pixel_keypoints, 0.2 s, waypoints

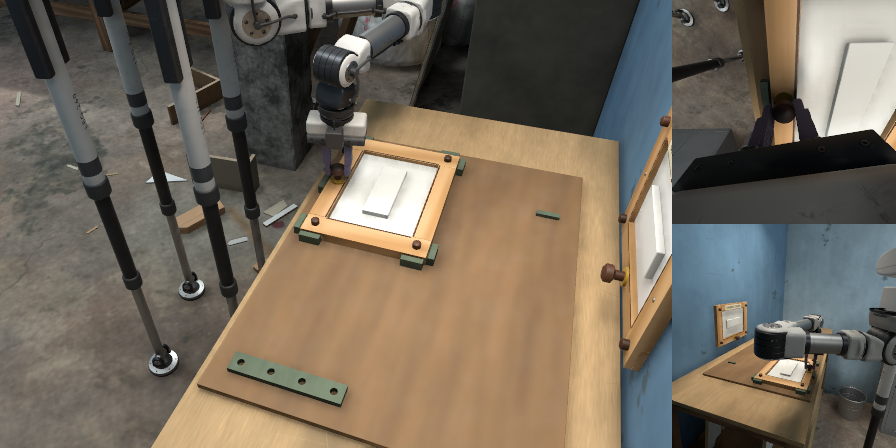R 4 -112 1144, 2 74 67, 99 8 -11, 28. Base. Camera 1594, -2 -74 -68

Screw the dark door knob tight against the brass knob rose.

R500340500487414502515418498 B500500500
